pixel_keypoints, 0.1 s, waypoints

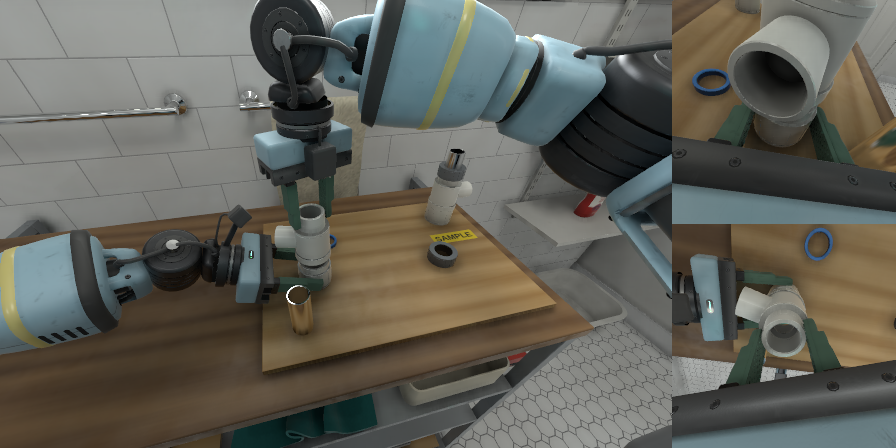R -38 -15 369, 0 79 62, 82 -35 45, 42. L -43 81 441, 91 13 39, 24 60 -76, 57. Base. Camera 371, 0 -79 -61

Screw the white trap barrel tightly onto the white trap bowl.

R468365507457495511488477498 L404559503478588510472546493 B500500500
